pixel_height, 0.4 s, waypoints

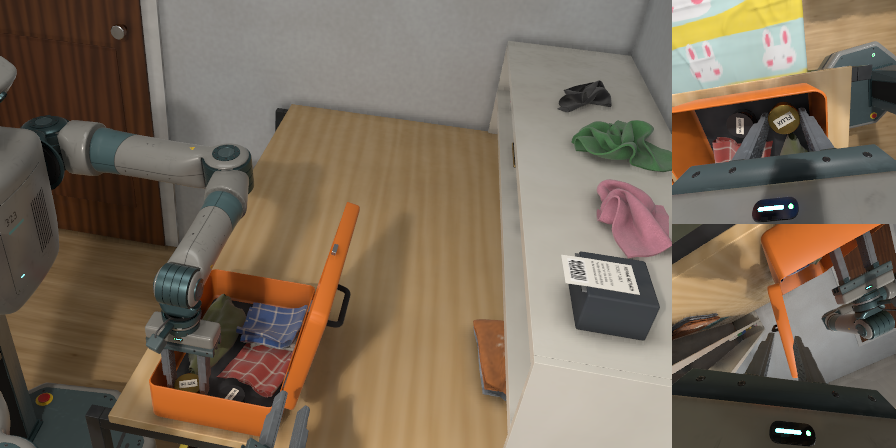R -18 867 713, 13 7 99, -80 -58 15, 36. L -225 1020 881, 0 100 0, -98 0 19, 54. Base. Camera 1068, 4 57 82, 100 -6 0

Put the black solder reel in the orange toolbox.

R290407201 L188386045500500500494 B500500500
